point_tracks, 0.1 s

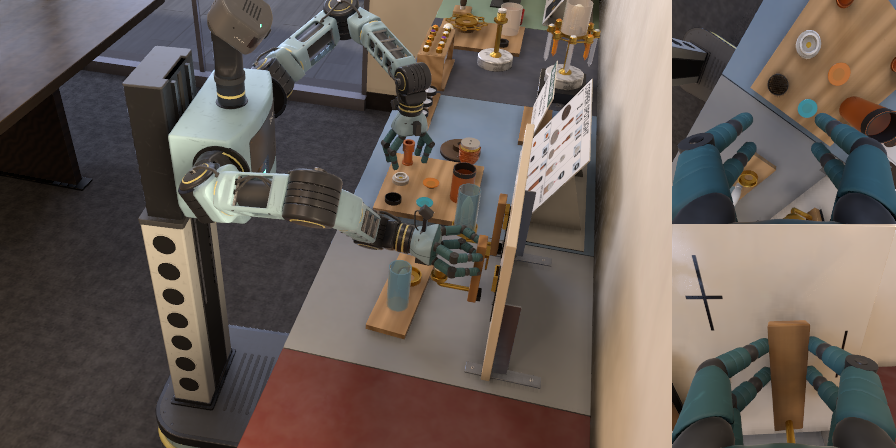R 284 62 1482, 95 21 -24, -32 58 -75, 33, tips 18 -20 128, 19 29 132, -19 30 131, -19 -20 130. L 179 -167 1859, 0 79 62, 93 -23 30, 64, tips 19 40 131, 19 -40 131, -19 -39 131, -19 40 131. Base. Camera 1950, 0 -79 -62
0: (417.9, 240.7, 1.510)
1: (478.3, 245.7, 1.502)
2: (473.7, 261.8, 1.462)
3: (0.018, -0.020, 0.128)
4: (0.019, 0.029, 0.132)
5: (-0.019, 0.030, 0.131)
6: (-0.019, -0.020, 0.130)
10: (409.0, 115.1, 1.785)
11: (420.7, 153.5, 1.872)
12: (390.8, 160.2, 1.847)
13: (0.019, 0.040, 0.131)
14: (0.019, -0.040, 0.131)
15: (-0.019, -0.039, 0.131)
16: (-0.019, 0.040, 0.131)
base: (0.000, 0.000, 0.000)

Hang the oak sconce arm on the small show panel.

0: (420.9, 242.8, 1.507)
1: (480.9, 249.9, 1.492)
2: (477.7, 261.5, 1.464)
3: (0.018, 0.001, 0.119)
4: (0.019, -0.012, 0.113)
5: (-0.019, -0.011, 0.114)
6: (-0.019, 0.014, 0.110)
10: (409.1, 115.2, 1.786)
11: (420.7, 153.6, 1.872)
12: (390.9, 160.2, 1.847)
13: (0.019, 0.040, 0.130)
15: (-0.019, -0.041, 0.131)
base: (0.000, 0.000, 0.001)
